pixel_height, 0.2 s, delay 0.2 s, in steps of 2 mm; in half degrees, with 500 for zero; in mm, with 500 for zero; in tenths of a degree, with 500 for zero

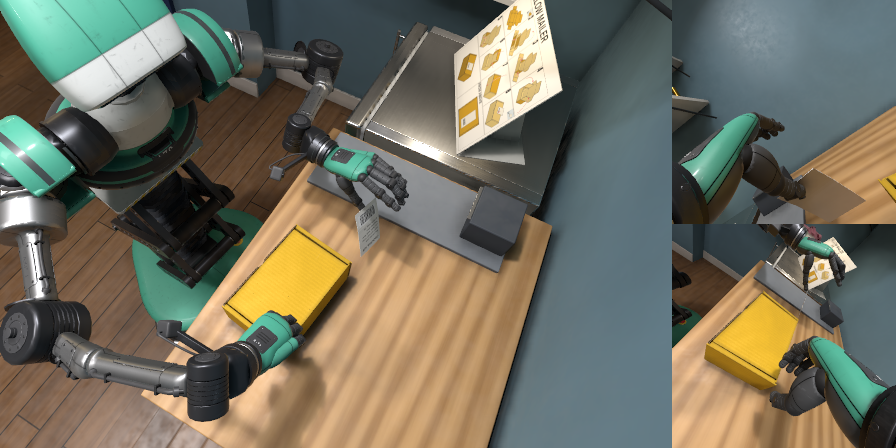R -73 735 159, -1 100 0, 60 0 80, 39, tips 15 20 125, 21 74 125, 4 74 125, -13 75 122, -28 77 109. L 127 688 424, 62 64 -45, -52 77 37, 91, tips 15 4 124, 21 -102 125, 4 -102 126, -12 -102 122, -28 -102 104. Base. Camera 1724, 6 87 48, 100 -6 0

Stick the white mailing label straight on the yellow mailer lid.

R265341496500500500501t500500500i500500500r500501500l500501500 L375202520500500500501t500501500i500500500m500500500r500500500l500500500 B455500500
